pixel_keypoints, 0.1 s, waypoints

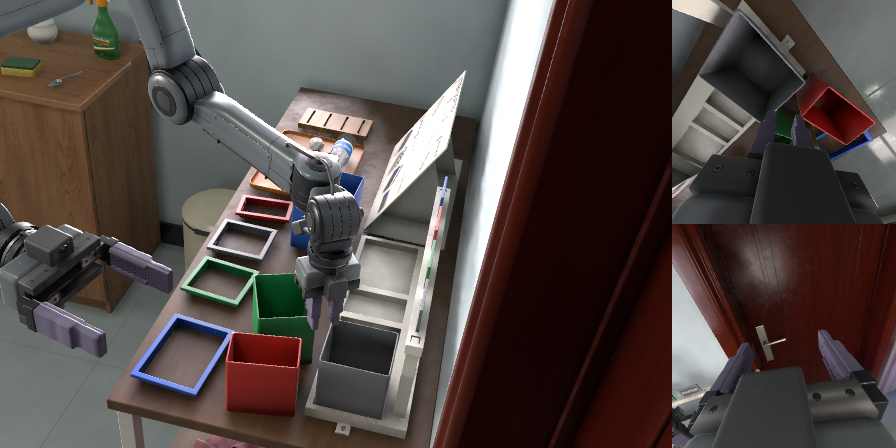R -206 83 719, 89 35 -28, -43 51 -74, 94. L -21 156 1207, -8 80 59, -93 16 -34, 26. Base. Camera 1797, 9 -80 -59

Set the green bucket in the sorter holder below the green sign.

R201558500 L486546503468637498493621507 B500500500
